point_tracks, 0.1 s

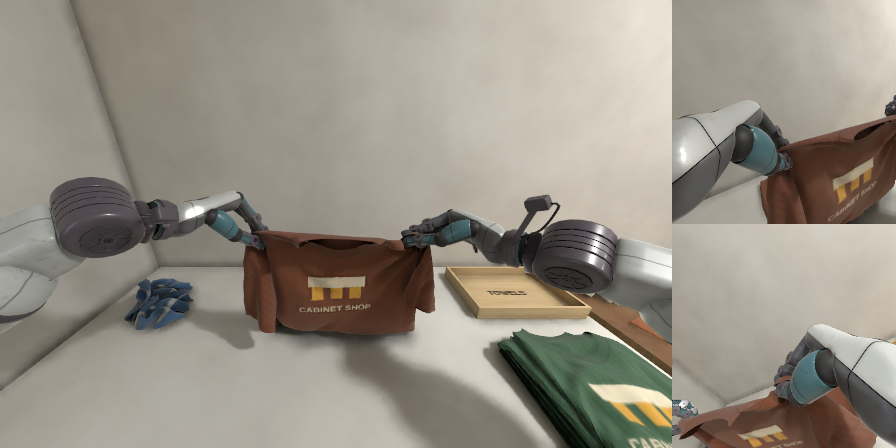R 167 30 511, -91 24 35, 21 -45 87, 0, tips 20 46 153, 31 61 154, 5 59 153. L -169 33 509, 51 61 61, -14 76 -64, 0, tips 21 -51 154, 31 -66 156, 6 -63 154. Base. Head 0 22. Camera 541, 0 -93 -37
0: (470.4, 223.6, 0.470)
1: (410.6, 238.9, 0.503)
2: (410.0, 234.4, 0.520)
3: (0.020, 0.046, 0.153)
4: (0.031, 0.061, 0.154)
5: (0.005, 0.059, 0.153)
10: (212.8, 201.9, 0.436)
11: (256.6, 241.7, 0.502)
12: (259.8, 234.5, 0.515)
13: (0.021, -0.051, 0.154)
14: (0.031, -0.066, 0.156)
15: (0.006, -0.063, 0.154)
base: (0.000, 0.000, 0.000)
head: (0.001, 0.382)

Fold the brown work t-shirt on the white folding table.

0: (470.9, 224.7, 0.470)
1: (411.1, 240.0, 0.503)
2: (410.4, 235.4, 0.520)
3: (0.026, 0.082, 0.137)
4: (0.028, 0.037, 0.143)
5: (0.007, 0.049, 0.148)
10: (212.1, 202.5, 0.435)
11: (256.0, 242.4, 0.502)
12: (259.3, 235.1, 0.514)
13: (0.026, -0.088, 0.137)
14: (0.029, -0.040, 0.144)
15: (0.007, -0.054, 0.149)
head: (0.000, 0.381)
